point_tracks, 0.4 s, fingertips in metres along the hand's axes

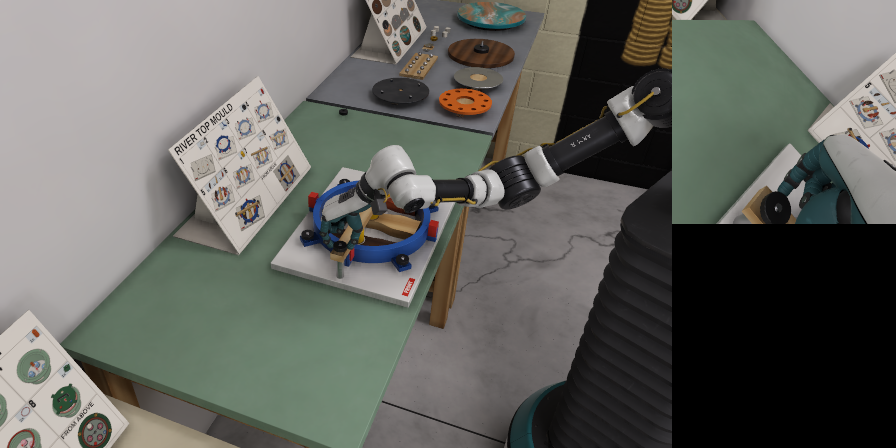R 9 43 1334, 1 79 61, -99 -7 11, 16, tips 15 25 124, 15 68 125, 6 44 70, -10 42 62, -22 41 56. Base. Camera 970, -1 -79 -61
0: (339.1, 197.8, 1.260)
1: (347.5, 243.1, 1.332)
2: (331.2, 241.8, 1.335)
3 thumb: (0.015, 0.025, 0.124)
4 index: (0.015, 0.068, 0.125)
5 middle: (0.006, 0.044, 0.070)
6 ring: (-0.010, 0.042, 0.062)
7 little: (-0.022, 0.041, 0.056)
base: (0.000, 0.000, 0.000)

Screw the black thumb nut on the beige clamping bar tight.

0: (338.8, 197.9, 1.260)
1: (346.6, 243.2, 1.332)
2: (331.7, 242.0, 1.335)
3 thumb: (-0.001, 0.028, 0.124)
4 index: (0.031, 0.064, 0.125)
5 middle: (0.006, 0.044, 0.069)
